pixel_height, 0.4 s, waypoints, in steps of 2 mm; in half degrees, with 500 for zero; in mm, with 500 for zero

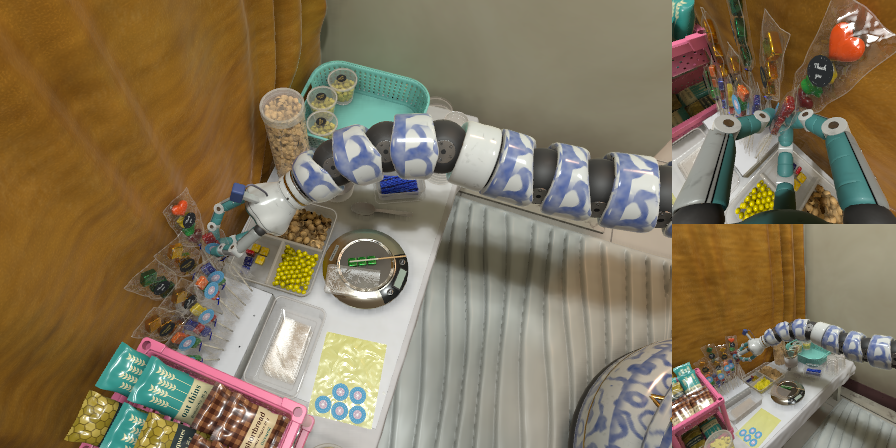R -217 730 339, -82 47 -32, -13 39 91, 9, tips 0 -17 147, 8 6 143, -7 7 143. Camera 1185, -3 89 45, 100 3 0

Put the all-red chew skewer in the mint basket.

R220240229501500503491t500520489i500489497m499487497
